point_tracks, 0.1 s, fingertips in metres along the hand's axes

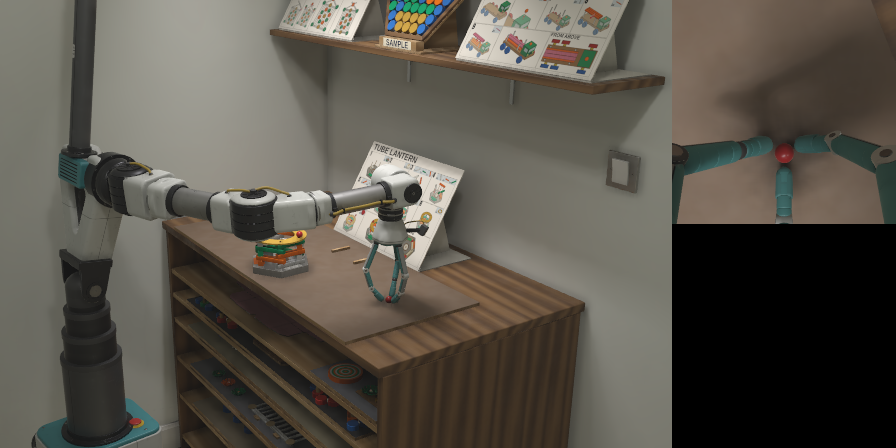R 131 178 2115, 0 95 32, -41 29 -86, 24, tips 0 -18 199, 16 9 199, -16 9 199. Base. Camera 863, 0 -95 -32
0: (388.9, 249.5, 2.077)
1: (391.2, 292.1, 2.134)
2: (384.9, 298.5, 2.096)
3 thumb: (0.000, -0.018, 0.199)
4 index: (0.016, 0.009, 0.199)
5 middle: (-0.016, 0.009, 0.199)
base: (0.000, 0.000, 0.000)

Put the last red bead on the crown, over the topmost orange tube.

0: (388.7, 250.9, 2.078)
1: (390.4, 294.1, 2.131)
2: (385.3, 299.3, 2.101)
3 thumb: (0.000, -0.014, 0.199)
4 index: (0.012, 0.007, 0.199)
5 middle: (-0.012, 0.007, 0.199)
